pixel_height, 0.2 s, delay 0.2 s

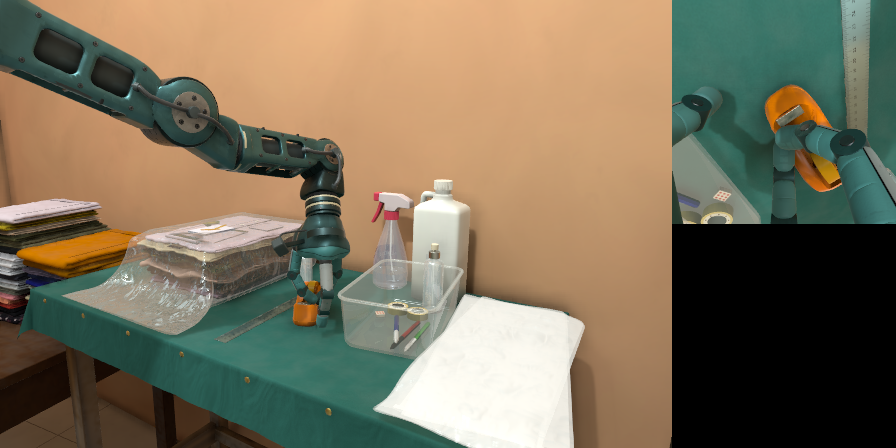R -38 308 820, -13 98 14, -26 -17 95, 34, tips 0 -63 152, 1 1 146, -10 6 150. Camera 351, 0 21 98, 100 0 0

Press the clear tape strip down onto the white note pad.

R313290060512491496497t500500500i497498498m503498498
